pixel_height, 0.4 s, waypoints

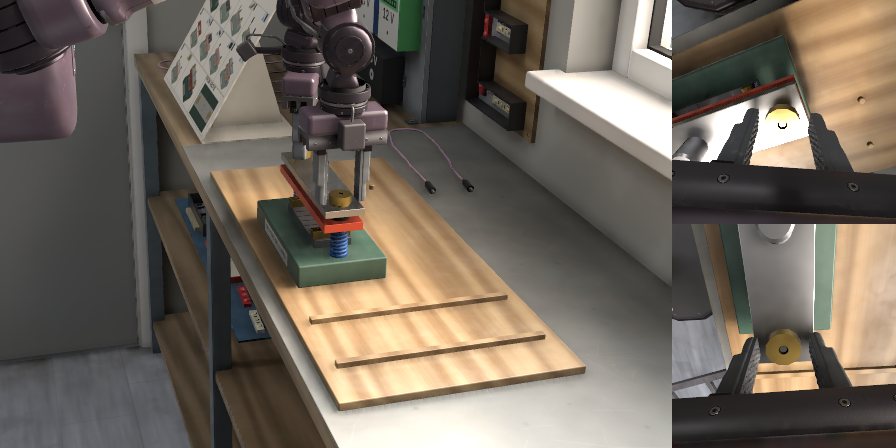R 23 559 1343, 0 100 0, 94 0 33, 45. L -34 558 1526, 0 100 0, 14 0 99, 45. Base. Camera 698, 1 41 91, 100 -3 0

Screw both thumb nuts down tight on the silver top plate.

R339178161500500500500 L300131161 B500500500
